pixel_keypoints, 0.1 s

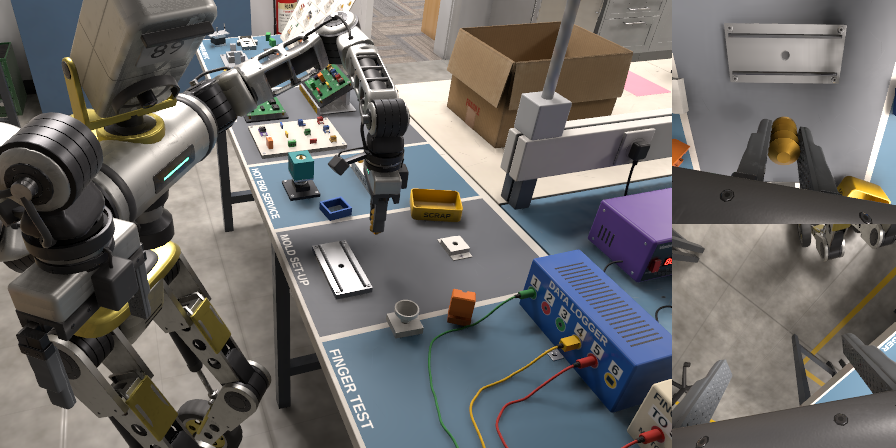R -228 121 558, -4 81 59, 32 -55 78, 110. L 77 -7 1063, -4 81 59, -11 -59 80, 25. Base. Camera 723, 4 -81 -59

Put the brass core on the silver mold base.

R241541500 L518430496513503494516521500 B500500500
